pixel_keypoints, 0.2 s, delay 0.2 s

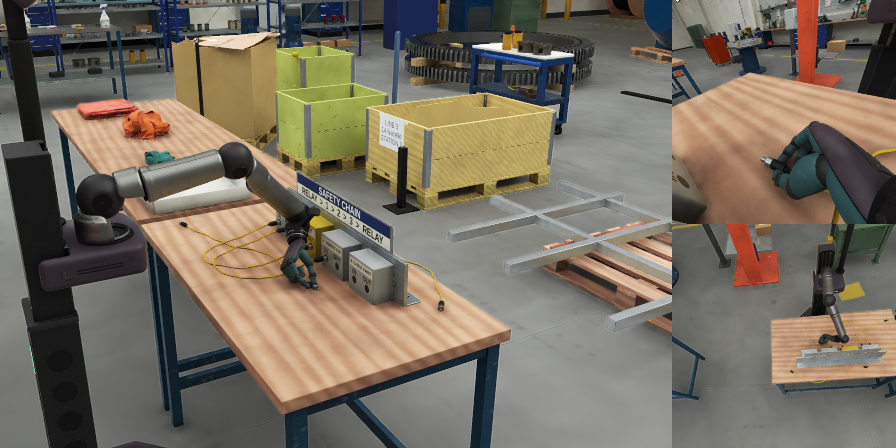R -76 170 2034, 52 84 -13, -65 30 -69, 3, tips 15 34 124, 16 60 125, 7 44 72, -10 40 64, -21 39 57. Base. Camera 915, 0 -93 -37

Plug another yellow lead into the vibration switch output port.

R453534497476585495472587498t502518493i503481492m500500495r500500495l501501497 B500500500
